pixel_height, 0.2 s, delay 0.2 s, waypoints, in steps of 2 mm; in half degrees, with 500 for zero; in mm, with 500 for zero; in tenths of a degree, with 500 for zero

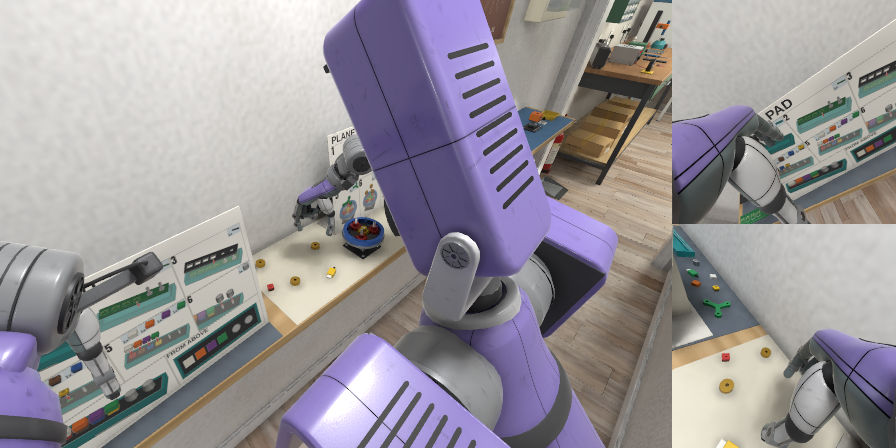R -41 536 682, 2 99 -15, -96 6 27, 41, tips 15 8 124, 15 85 125, 6 43 74, -10 40 66. L -276 370 227, 0 100 0, 76 0 -65, 96, tips 15 12 123, 21 -106 124, 4 -106 125, -13 -107 122. Base. Camera 1544, 2 61 80, 100 -3 0

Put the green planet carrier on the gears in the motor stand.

R295235499496473503499t500501500i500500500m500500500r500500500 L087354587 B500500500
